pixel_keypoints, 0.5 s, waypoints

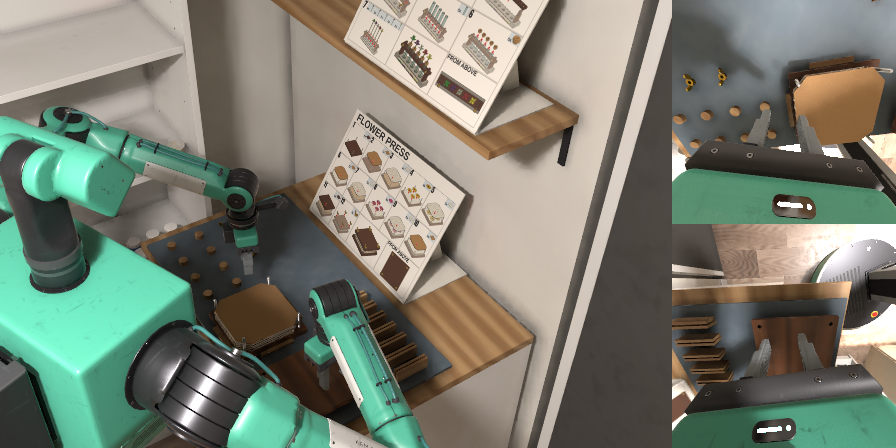R -3 300 1608, 0 77 64, -76 42 -50, 41. L -202 87 1854, 0 76 65, 24 63 -74, 40. Base. Camera 1366, 0 -77 -64

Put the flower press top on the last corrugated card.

R498700491510751490485770493 L427546453424620455436593455 B500500500
